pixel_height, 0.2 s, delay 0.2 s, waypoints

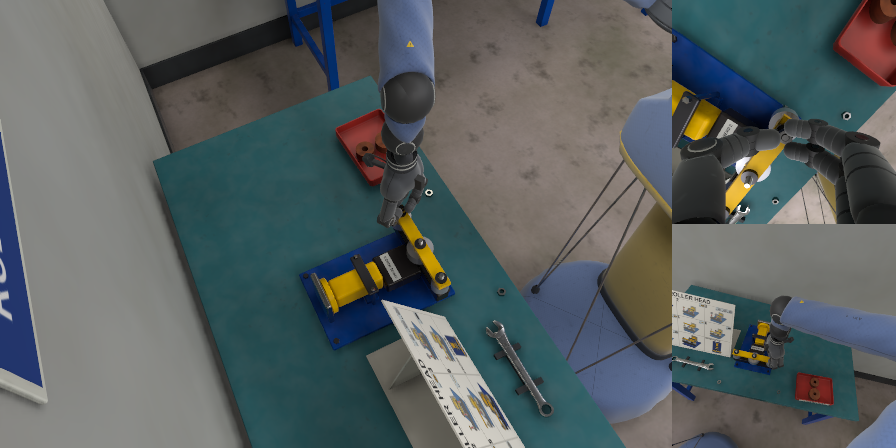R 54 1064 656, 0 100 0, 56 0 83, 3, tips 0 -15 158, 15 10 160, -15 11 161. Base. Camera 1182, -7 86 51, 100 8 0

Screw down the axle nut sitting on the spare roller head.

R399209118501546500497t500507496i500494497m500492496 B500500499
